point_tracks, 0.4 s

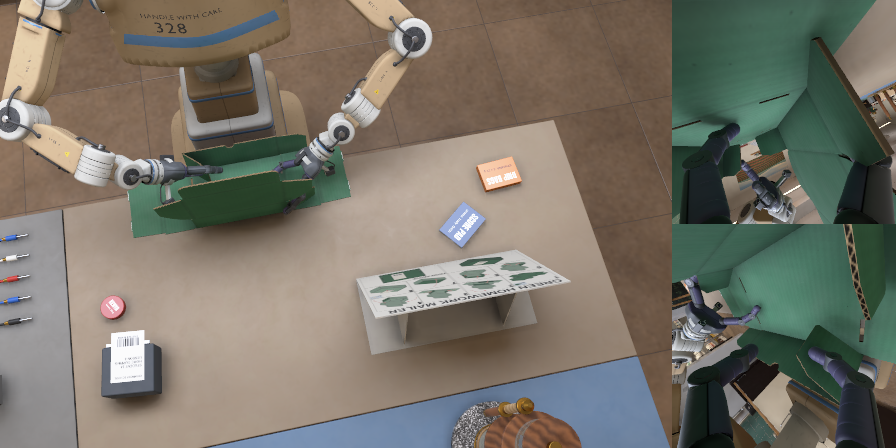R -325 -132 1585, 65 -7 76, -76 4 65, 59, tips 0 -38 146, 0 37 146. L -147 -79 1623, -68 66 31, 40 69 -60, 105, tips 0 61 146, 0 -60 147. Base. Camera 1545, 1 -33 -94
0: (166.1, 171.0, 1.494)
1: (216.4, 169.3, 1.560)
2: (197.0, 172.2, 1.611)
3: (0.000, -0.038, 0.146)
4: (0.000, 0.037, 0.146)
10: (309.1, 160.1, 1.585)
11: (286.8, 208.8, 1.585)
12: (270.1, 176.8, 1.661)
13: (0.000, 0.061, 0.146)
14: (0.000, -0.060, 0.147)
base: (0.000, 0.000, 0.000)

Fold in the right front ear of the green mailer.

0: (173.4, 169.6, 1.501)
1: (221.3, 160.2, 1.568)
2: (202.6, 167.1, 1.617)
4: (0.000, 0.035, 0.146)
10: (308.1, 160.3, 1.597)
11: (287.5, 210.4, 1.592)
12: (269.7, 176.7, 1.677)
13: (0.000, 0.060, 0.146)
14: (0.000, -0.073, 0.144)
